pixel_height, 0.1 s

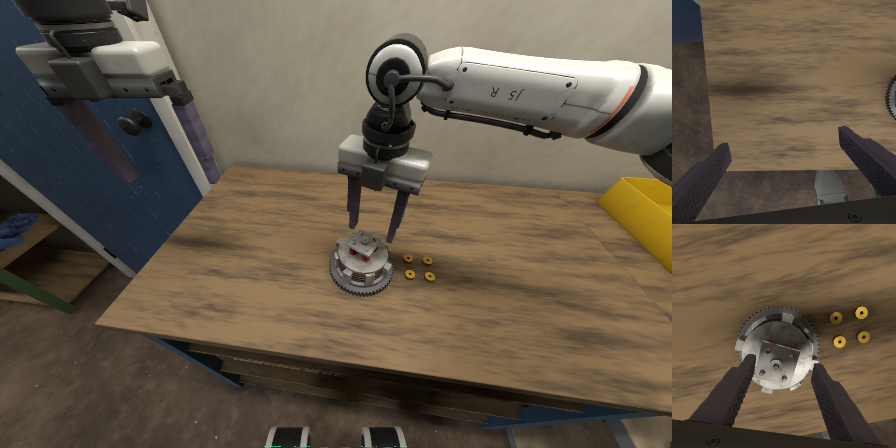R 71 319 300, 0 100 0, 88 -1 -47, 67. L -270 204 312, 0 100 0, 100 0 0, 128. Base. Head 0 46. Camera 456, 0 72 70, 100 0 0

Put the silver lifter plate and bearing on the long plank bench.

R366227137500514500500 L169173252 B500500500 E500499
